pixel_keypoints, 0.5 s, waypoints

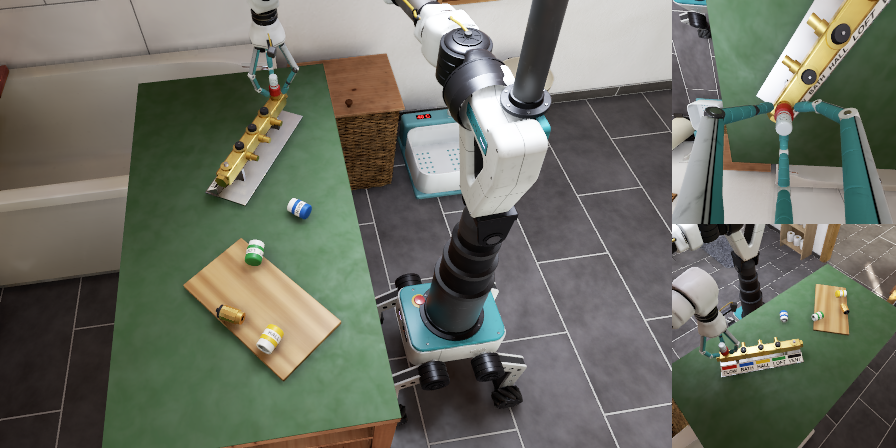R -161 -356 1387, 1 58 81, -95 -24 19, 36, tips 0 -25 199, 21 12 199, -21 12 199. Base. Camera 1891, -1 -59 -81

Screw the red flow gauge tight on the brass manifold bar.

R433238500448292507428300493t500500500i500500500m500500500 B500500500
